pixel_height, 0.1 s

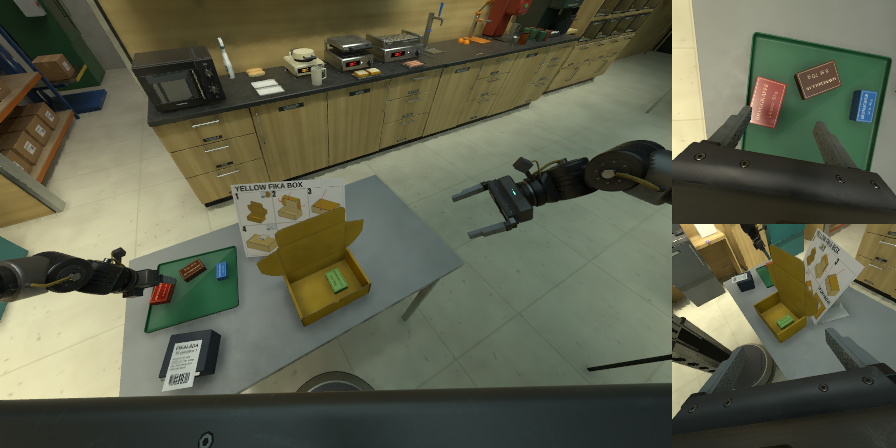R 329 426 382, -83 56 1, -1 -4 100, 110. L -598 702 321, -6 94 34, 97 -1 22, 86. Base. Camera 807, 0 77 64, 100 0 0

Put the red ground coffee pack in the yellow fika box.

L148281097499503501500 B500500500
